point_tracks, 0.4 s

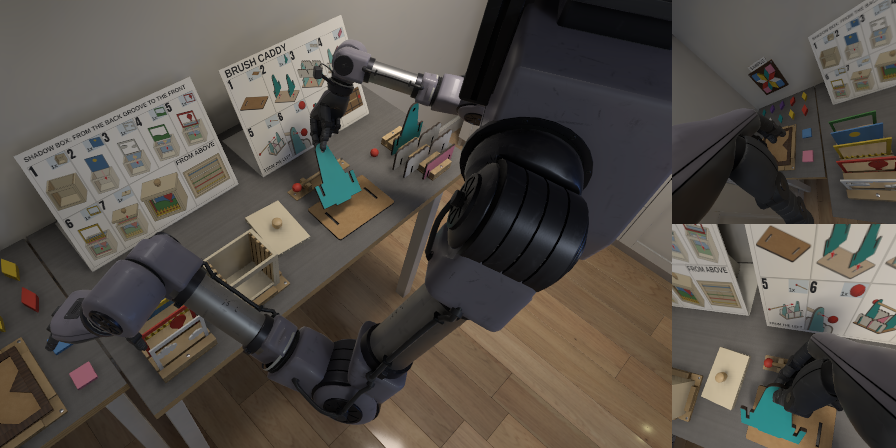R -38 -197 1240, -3 100 -1, -50 -1 87, 0, tips 15 38 124, 21 53 125, 5 53 124, -12 43 56, -28 40 51. L -360 171 779, -5 61 79, 94 29 -16, 96, tips 15 12 123, 26 -105 124, 5 -106 125, -16 -106 122, -40 -102 103. Base. Camera 1828, 5 -61 -79
0: (321.7, 96.8, 1.242)
1: (321.9, 143.9, 1.231)
2: (318.2, 144.9, 1.249)
3: (0.015, 0.038, 0.124)
4: (0.021, 0.053, 0.125)
5: (0.005, 0.053, 0.124)
6: (-0.012, 0.043, 0.056)
7: (-0.028, 0.040, 0.051)
10: (79.0, 293.2, 0.684)
11: (138.8, 343.2, 0.770)
12: (75.0, 319.4, 0.789)
13: (0.015, 0.012, 0.123)
14: (0.026, -0.105, 0.124)
15: (0.005, -0.106, 0.125)
16: (-0.016, -0.106, 0.122)
17: (-0.040, -0.102, 0.103)
base: (0.000, 0.000, 0.000)

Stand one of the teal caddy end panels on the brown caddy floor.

0: (323.7, 91.9, 1.181)
1: (330.5, 142.1, 1.185)
2: (323.6, 142.9, 1.196)
3: (0.020, 0.067, 0.110)
4: (0.020, 0.039, 0.119)
5: (0.005, 0.043, 0.119)
6: (-0.012, 0.043, 0.055)
7: (-0.028, 0.041, 0.051)
10: (79.2, 293.0, 0.685)
11: (138.8, 343.0, 0.770)
12: (75.0, 319.3, 0.789)
